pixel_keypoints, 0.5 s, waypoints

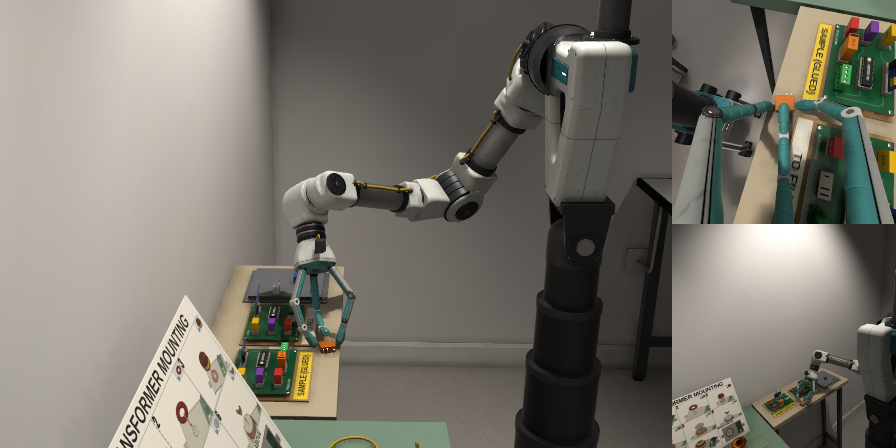R -21 227 1571, 14 94 -31, -93 23 28, 36, tips 0 -27 199, 24 14 199, 16 -9 181. Base. Camera 1537, 0 -95 -33

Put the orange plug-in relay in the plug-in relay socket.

R480587500500673501477679499t500507500i495497500m500500500 B500500500
